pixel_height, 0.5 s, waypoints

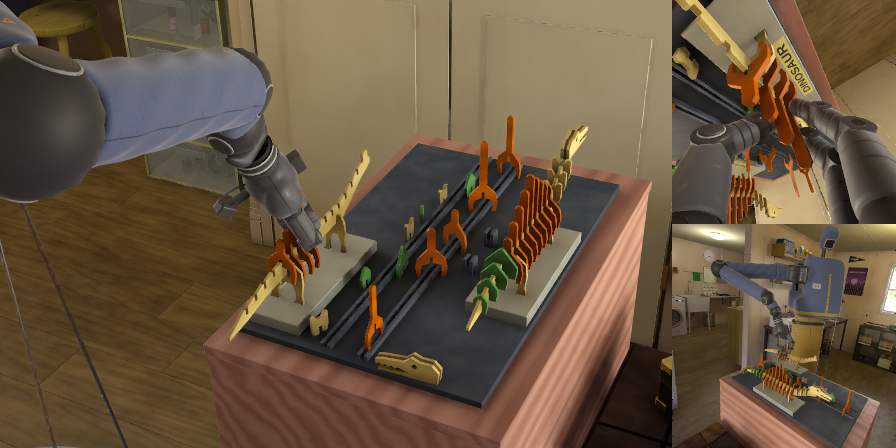R -86 808 1276, 26 87 41, -43 -27 86, 1, tips 0 -13 176, 15 15 179, -15 5 175. Base. Camera 927, -3 53 85, 100 5 0

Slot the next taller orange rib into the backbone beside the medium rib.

R303230118500500500510t500496500i500504500m500508501 B500500500
